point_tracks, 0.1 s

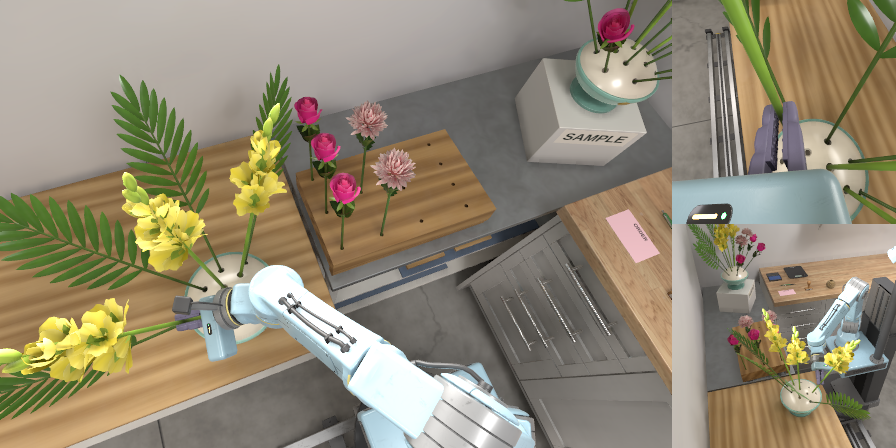R -268 168 706, -90 27 34, -23 -96 15, 6. Base. Camera 1793, 7 -39 -92
0: (238.8, 305.0, 0.665)
1: (183.9, 326.0, 0.704)
2: (181.4, 311.3, 0.708)
base: (0.000, 0.000, 0.000)

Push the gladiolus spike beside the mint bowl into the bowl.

0: (238.8, 296.9, 0.673)
1: (184.4, 316.0, 0.713)
2: (182.5, 304.8, 0.716)
